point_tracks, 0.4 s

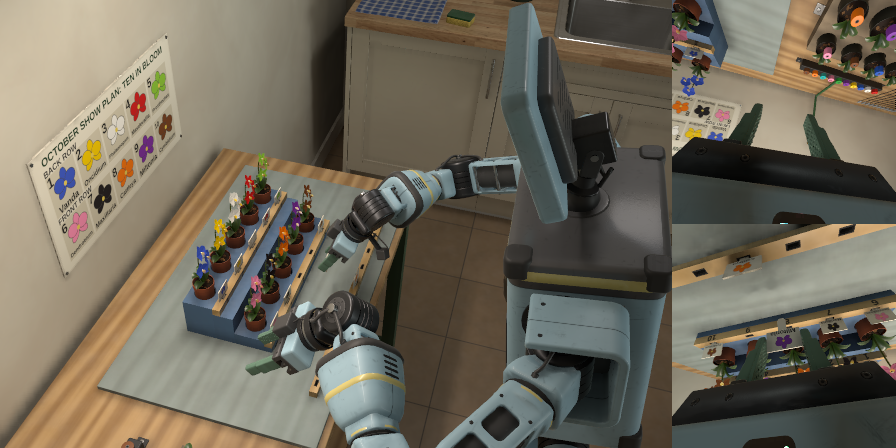R -20 82 1685, -50 54 68, -29 63 -72, 46. L -132 225 1235, -74 37 56, -22 64 -73, 59. Base. Camera 2124, 2 -75 -66
0: (352.2, 230.6, 1.603)
1: (330.5, 248.4, 1.708)
2: (322.2, 266.8, 1.661)
10: (309.0, 332.3, 1.168)
11: (252.2, 369.9, 1.206)
12: (265.9, 334.9, 1.264)
base: (0.000, 0.000, 0.000)

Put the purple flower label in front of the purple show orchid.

0: (337.1, 208.1, 1.671)
1: (316.9, 226.9, 1.776)
2: (308.8, 243.4, 1.730)
10: (309.0, 332.2, 1.168)
11: (252.2, 369.8, 1.206)
12: (265.9, 334.8, 1.264)
